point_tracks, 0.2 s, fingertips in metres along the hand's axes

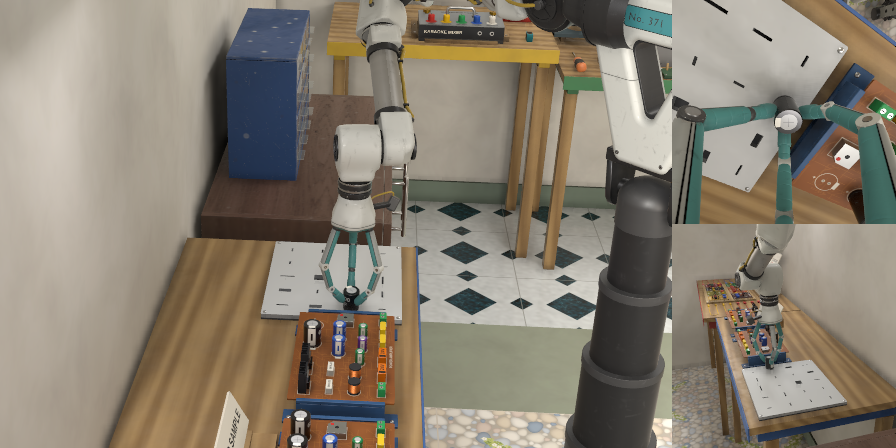R 27 129 1949, -3 90 43, -5 43 -90, 21, tips 0 -14 196, 13 16 200, -14 9 200. Base. Camera 1033, 2 -89 -45
0: (351.8, 234.9, 1.897)
1: (349.9, 287.7, 1.968)
2: (349.2, 298.8, 1.931)
3 thumb: (0.000, -0.014, 0.196)
4 index: (0.013, 0.016, 0.200)
5 middle: (-0.014, 0.009, 0.200)
base: (0.000, 0.000, 0.000)

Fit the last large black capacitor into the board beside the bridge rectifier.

0: (352.1, 235.4, 1.886)
1: (351.0, 280.2, 1.978)
2: (349.4, 302.7, 1.915)
3 thumb: (0.000, 0.021, 0.180)
4 index: (-0.033, -0.019, 0.169)
5 middle: (0.035, -0.020, 0.168)
